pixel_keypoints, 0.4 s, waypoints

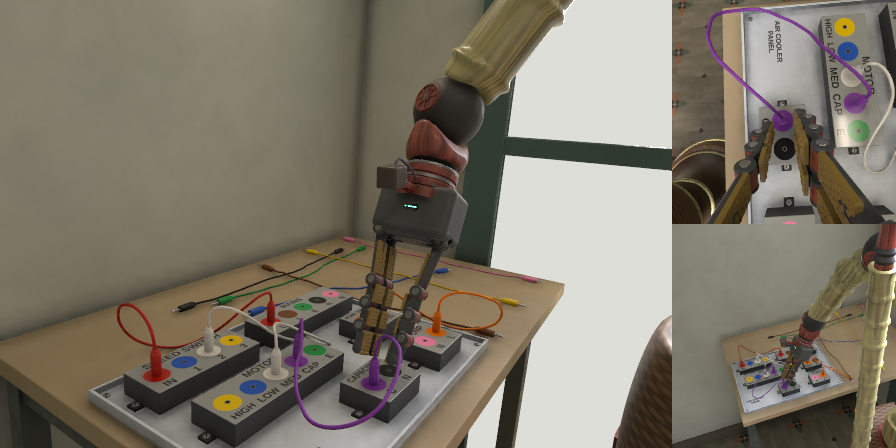R 52 130 539, -29 95 -15, -81 -16 57, 22. Camera 316, 6 -97 -22

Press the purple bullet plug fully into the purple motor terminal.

R532441518529598539496587526
